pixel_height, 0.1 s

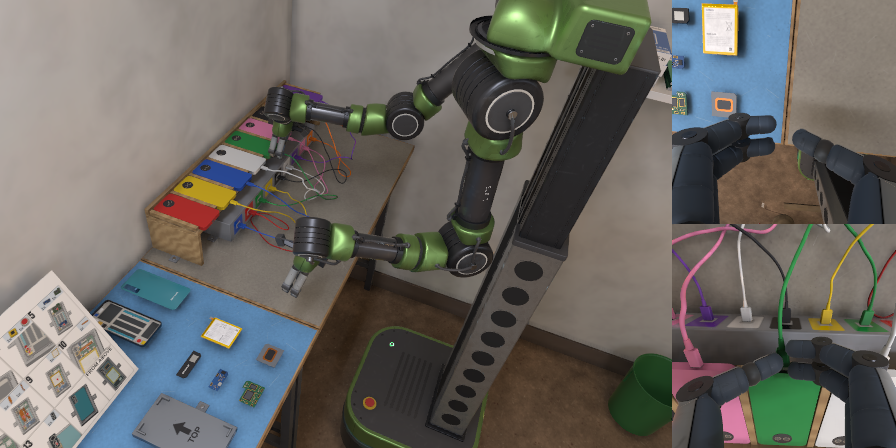R -93 933 1313, -9 99 6, -26 4 -96, 3, tips 0 -10 129, 12 10 131, -12 10 131. L -12 936 784, -24 97 -1, 38 10 92, 14, tips 0 16 129, 12 -15 131, -12 -15 131. Base. Camera 1063, 6 68 73, 100 -9 0

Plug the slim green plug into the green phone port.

R277152130503498510497t500520484i500483489m500483489 L294284127500500500499t500500500i500500500m500500500 B500500500
